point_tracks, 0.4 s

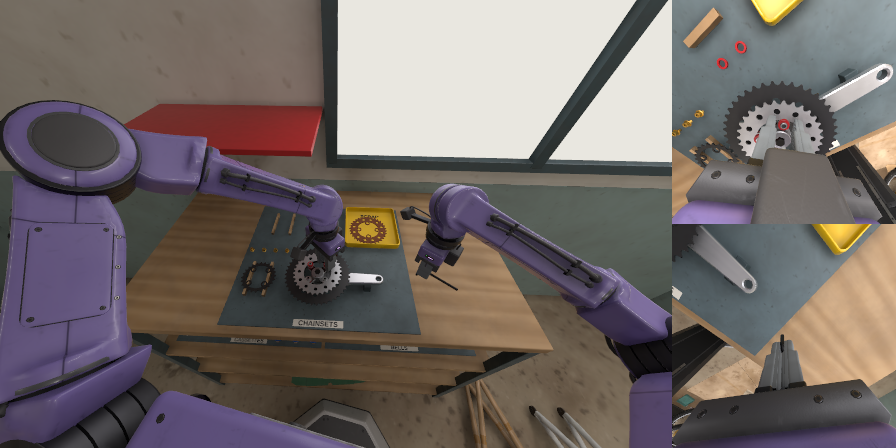R 218 115 550, 0 70 72, 64 -55 54, 4. L -27 105 619, 0 70 72, 67 53 -52, 24. Base. Head 13 46. Camera 598, 0 -70 -72
0: (439.9, 238.3, 0.464)
1: (421.5, 273.2, 0.544)
2: (425.6, 266.6, 0.557)
10: (323.3, 232.0, 0.533)
11: (330.4, 266.0, 0.608)
12: (320.0, 256.1, 0.631)
base: (0.000, 0.000, 0.000)
head: (0.220, 0.800)

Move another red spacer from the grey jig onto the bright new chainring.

0: (439.9, 238.3, 0.464)
1: (421.8, 272.6, 0.545)
2: (425.3, 267.2, 0.555)
10: (322.3, 215.8, 0.554)
11: (327.4, 251.6, 0.626)
12: (321.1, 240.6, 0.654)
head: (0.218, 0.801)
